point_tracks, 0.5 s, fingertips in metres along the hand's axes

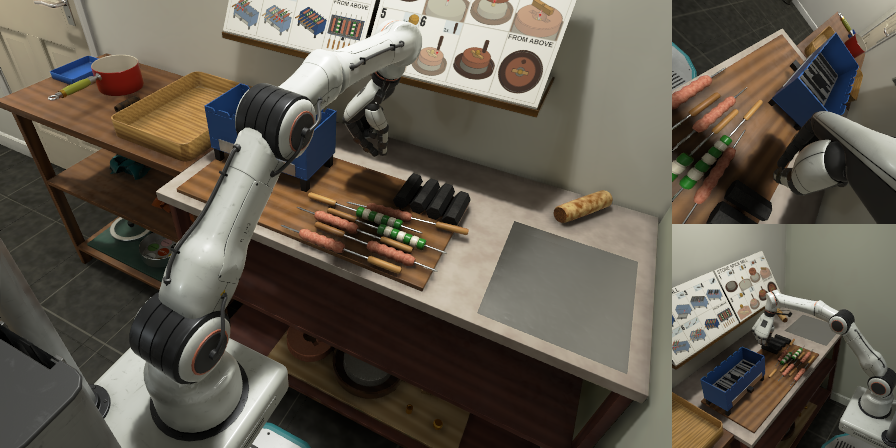R 109 -191 1228, 39 70 60, -82 -4 57, 0, tips 21 59 177, 22 82 178, 9 62 105, -14 57 94, -31 56 85. Base. Camera 1678, 3 -75 -66
0: (361.2, 108.9, 1.155)
1: (381.3, 148.1, 1.222)
2: (374.4, 148.5, 1.234)
3 thumb: (0.021, 0.059, 0.177)
4 index: (0.022, 0.082, 0.178)
5 middle: (0.009, 0.062, 0.105)
6 ring: (-0.014, 0.057, 0.094)
7 little: (-0.031, 0.056, 0.085)
base: (0.000, 0.000, 0.000)

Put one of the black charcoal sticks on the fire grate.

0: (371.3, 122.2, 1.173)
1: (396.5, 160.3, 1.226)
2: (381.5, 162.0, 1.252)
3 thumb: (0.021, 0.035, 0.177)
4 index: (0.021, 0.099, 0.178)
7 little: (-0.030, 0.056, 0.085)
